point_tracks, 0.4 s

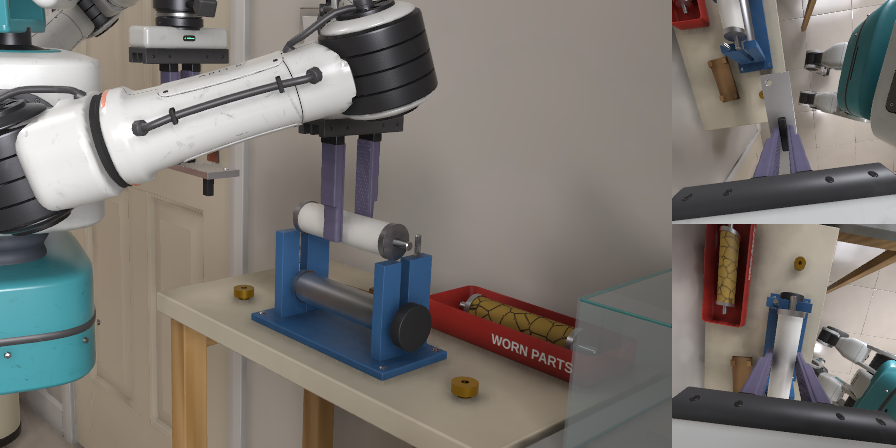R 15 5 1025, -3 97 23, -75 13 -65, 39. L -216 -104 1163, -3 97 23, -75 13 -65, 13. Base. Camera 1201, 3 -97 -23
0: (351.1, 129.8, 0.998)
1: (364.8, 224.4, 1.044)
2: (329.3, 230.5, 1.005)
10: (179.0, 60.5, 1.136)
11: (169.4, 148.9, 1.152)
12: (190.3, 147.3, 1.174)
base: (0.000, 0.000, 0.000)

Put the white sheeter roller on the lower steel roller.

0: (350.1, 154.8, 1.004)
1: (359.9, 248.3, 1.046)
2: (332.6, 253.8, 1.017)
10: (178.7, 59.9, 1.136)
11: (173.4, 148.0, 1.156)
12: (185.9, 147.0, 1.169)
